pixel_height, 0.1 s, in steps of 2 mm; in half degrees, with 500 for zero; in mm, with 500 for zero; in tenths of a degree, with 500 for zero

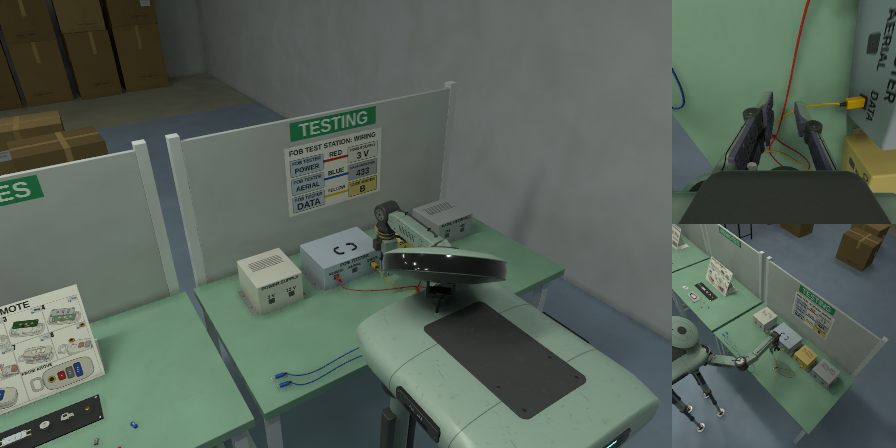R 162 1055 1487, 0 100 0, -35 0 94, 27. Base. Camera 1966, -1 50 87, 100 2 0

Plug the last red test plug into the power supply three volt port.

R391268455500470500500 B500500500
